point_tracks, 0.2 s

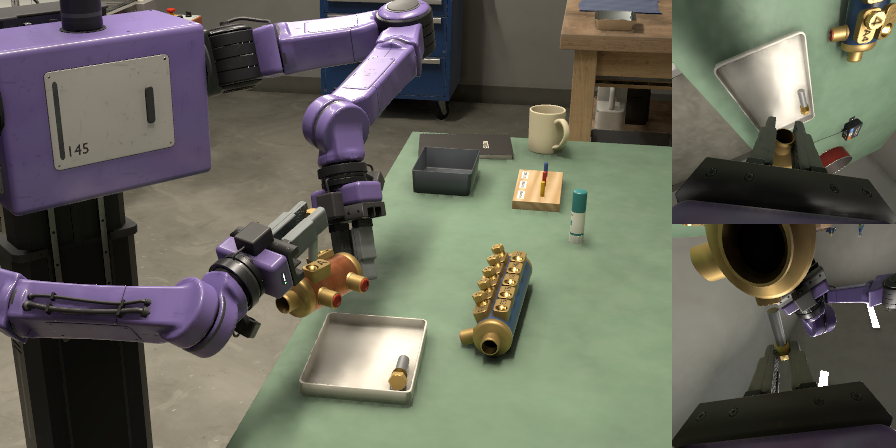R -34 -7 1303, 60 -55 58, -78 -25 57, 19. L 30 69 1432, 15 99 -7, 73 -15 -67, 24. Camera 1519, -1 -93 -37
0: (246.4, 272.1, 1.234)
1: (320.2, 221.0, 1.292)
2: (296.5, 213.2, 1.314)
10: (344.0, 187.5, 1.440)
11: (368.6, 270.6, 1.417)
12: (344.9, 274.4, 1.447)

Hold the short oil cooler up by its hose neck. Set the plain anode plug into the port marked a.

0: (245.6, 276.4, 1.238)
1: (313.4, 223.2, 1.301)
2: (301.3, 219.2, 1.312)
10: (344.0, 186.0, 1.441)
11: (361.6, 270.1, 1.425)
12: (350.7, 271.9, 1.439)
